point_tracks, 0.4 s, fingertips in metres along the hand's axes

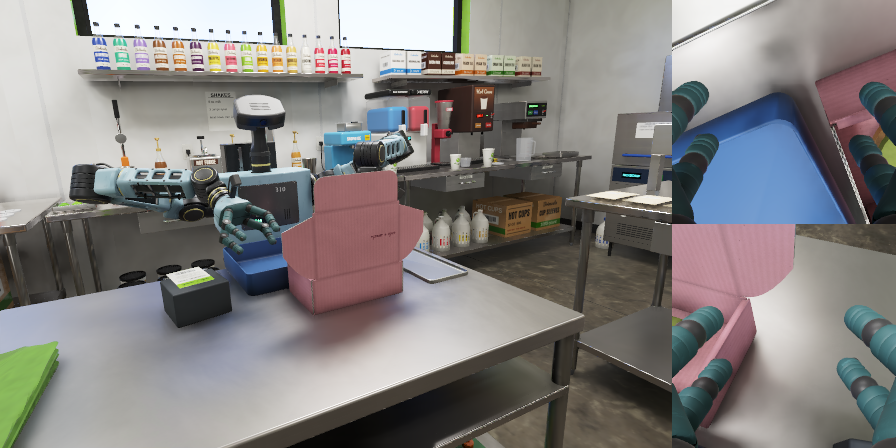R -172 30 857, 65 58 -49, -70 20 -69, 70, tips 19 -43 131, 19 43 131, -19 43 131, -19 -43 131. L 99 30 1083, 4 97 23, 4 22 -97, 87, tips 19 51 131, 19 -52 131, -19 -52 131, -19 52 131. Base. Camera 390, -5 -97 -24
0: (227.4, 206.3, 0.916)
1: (272.5, 232.4, 0.888)
2: (238.1, 241.7, 0.826)
3 thumb: (0.019, -0.043, 0.131)
4 index: (0.019, 0.043, 0.131)
5 middle: (-0.019, 0.043, 0.131)
6 ring: (-0.019, -0.043, 0.131)
10: (369.7, 190.8, 1.056)
11: (373.4, 239.1, 1.031)
12: (368.4, 229.3, 1.135)
13 thumb: (0.019, 0.051, 0.131)
14 index: (0.019, -0.052, 0.131)
15 middle: (-0.019, -0.052, 0.131)
16 ring: (-0.019, 0.052, 0.131)
base: (0.000, 0.000, 0.000)

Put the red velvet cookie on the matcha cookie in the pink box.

0: (227.6, 206.2, 0.916)
1: (272.6, 232.4, 0.888)
2: (238.3, 241.5, 0.826)
10: (384.1, 188.9, 1.159)
11: (382.7, 233.0, 1.138)
12: (386.8, 223.9, 1.238)
13 thumb: (0.019, 0.052, 0.131)
14 index: (0.019, -0.051, 0.131)
15 middle: (-0.019, -0.051, 0.131)
16 ring: (-0.019, 0.053, 0.131)
